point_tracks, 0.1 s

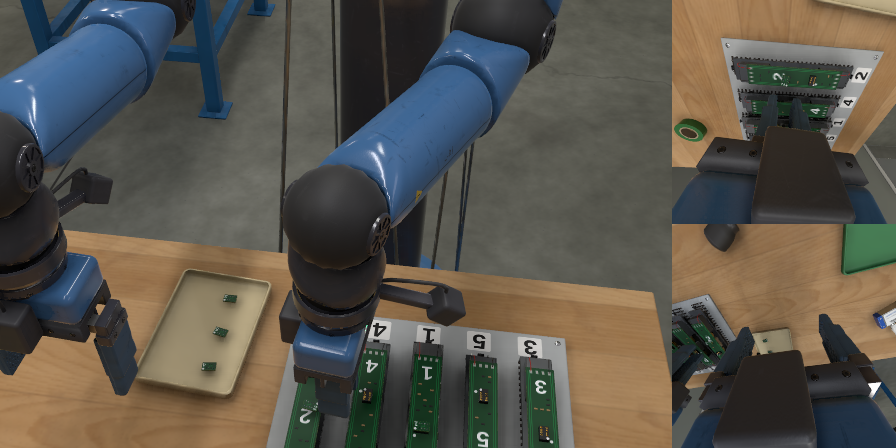R -231 121 637, 1 72 70, -98 -14 15, 94. L 2 154 686, 1 71 70, 26 -68 69, 20. Camera 1519, -1 -72 -70
0: (24.7, 269.2, 0.553)
1: (128.4, 374.1, 0.628)
2: (5.9, 352.3, 0.645)
10: (336.0, 307.1, 0.602)
11: (342.9, 371.5, 0.699)
12: (331.7, 407.6, 0.672)

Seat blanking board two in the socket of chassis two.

0: (24.7, 269.4, 0.553)
1: (128.5, 374.4, 0.628)
2: (6.0, 352.6, 0.645)
10: (300.6, 305.8, 0.610)
11: (313.3, 369.9, 0.707)
12: (299.1, 405.1, 0.680)
